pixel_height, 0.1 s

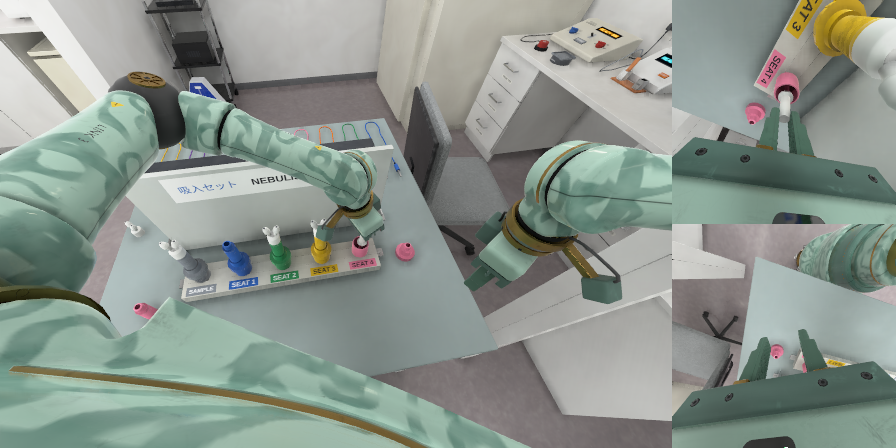R 239 387 171, 0 100 1, -77 0 -64, 40. L 65 493 326, 22 97 14, -52 -1 86, 14. Base. Head 20 55. Camera 617, 0 82 57, 100 0 0

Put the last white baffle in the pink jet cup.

R481273230 L361235103500500500497 B500500500
